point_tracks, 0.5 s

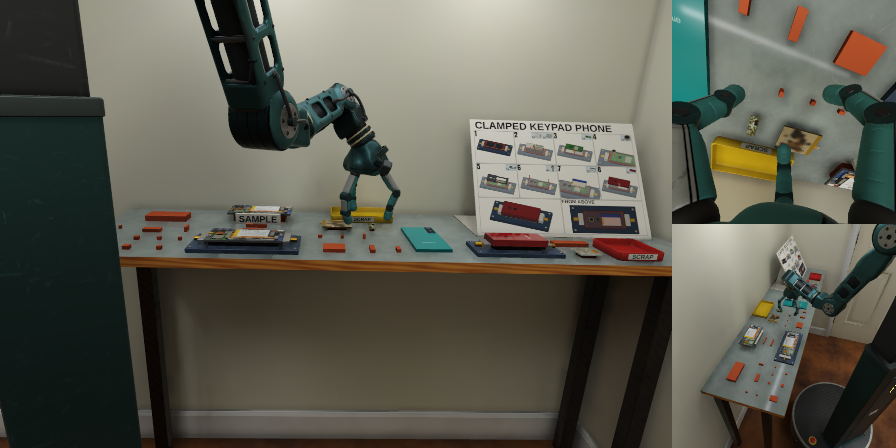R 61 -26 948, -4 94 33, -99 -9 13, 91, tips 0 -54 152, 47 27 152, -47 27 152. Base. Camera 296, 3 -96 -28
0: (365.5, 158.0, 0.909)
1: (387.0, 213.4, 0.941)
2: (337.5, 209.2, 0.955)
3: (0.000, -0.054, 0.152)
4: (0.047, 0.027, 0.152)
5: (-0.047, 0.027, 0.152)
base: (0.000, 0.000, 0.000)

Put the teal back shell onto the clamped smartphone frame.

0: (419.3, 155.1, 0.918)
1: (437.3, 211.0, 0.948)
2: (389.6, 201.7, 0.988)
4: (0.047, 0.028, 0.152)
5: (-0.047, 0.028, 0.152)
